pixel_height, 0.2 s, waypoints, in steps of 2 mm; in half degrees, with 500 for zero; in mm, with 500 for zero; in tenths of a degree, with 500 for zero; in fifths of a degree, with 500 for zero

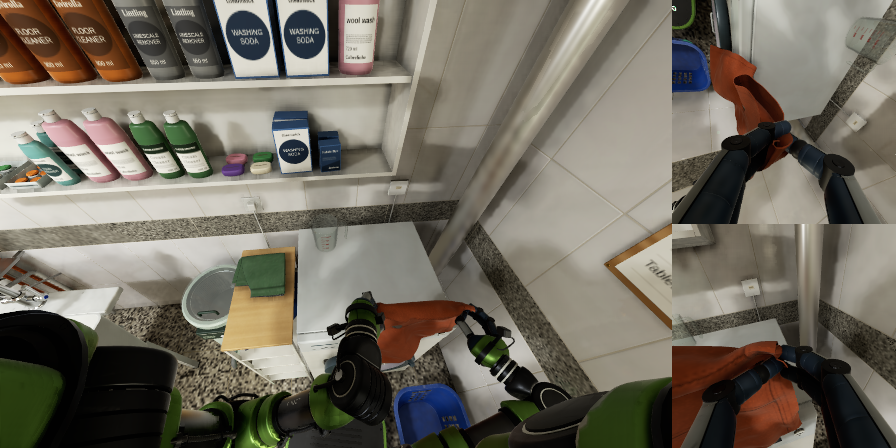R 392 659 249, 11 30 95, 99 3 -12, 0, tips 0 -9 143, 12 3 146, -12 2 145. L 97 566 221, 35 77 53, -24 -48 85, 0, tips 0 1 144, 12 -1 147, -12 -6 147. Base. Head 5 48. Camera 1734, 0 74 67, 100 0 0

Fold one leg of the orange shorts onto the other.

R463300535504501499500t500527484i500477485m500479487 L371296582501501496501t500472480i500526484m500527485 B501500500 E498499
